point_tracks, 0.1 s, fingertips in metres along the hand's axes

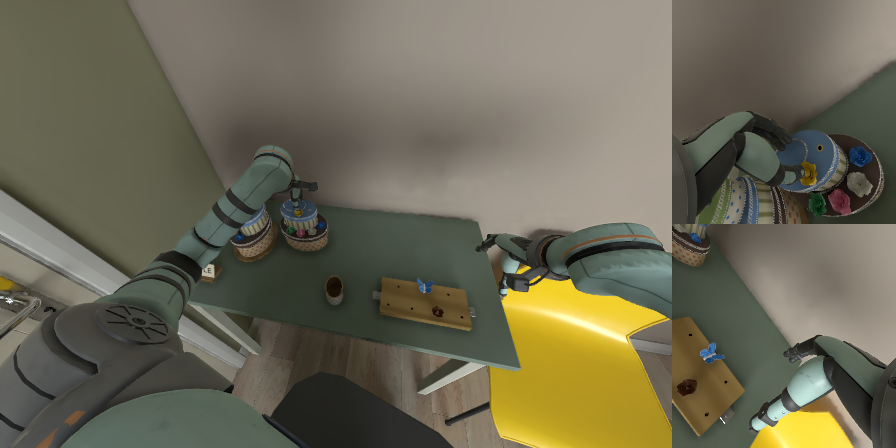R 313 88 451, 6 67 74, 2 -74 67, 81, tips 13 -11 103, 18 88 105, 3 89 106. L -111 -63 645, 6 67 74, 5 74 -68, 31, tips 14 -18 104, 20 -61 105, 5 -61 105. Base. Head 27 42. Camera 581, -5 -68 -73
0: (524.7, 227.8, 0.362)
1: (502.5, 290.4, 0.417)
2: (480.4, 246.5, 0.484)
3 thumb: (0.013, -0.011, 0.103)
4 index: (0.018, 0.088, 0.105)
5 middle: (0.003, 0.089, 0.106)
10: (287.8, 164.9, 0.557)
11: (296.0, 207.1, 0.628)
12: (297.2, 195.2, 0.662)
13 thumb: (0.014, -0.018, 0.104)
14 index: (0.020, -0.061, 0.105)
15 middle: (0.005, -0.061, 0.105)
base: (0.000, 0.000, 0.000)
head: (0.472, 0.727)

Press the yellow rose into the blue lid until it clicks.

0: (523.9, 227.3, 0.364)
1: (502.1, 289.8, 0.419)
2: (480.0, 246.2, 0.486)
10: (289.0, 169.1, 0.567)
11: (296.8, 210.2, 0.638)
12: (298.0, 198.2, 0.673)
13 thumb: (0.013, -0.017, 0.105)
head: (0.470, 0.727)
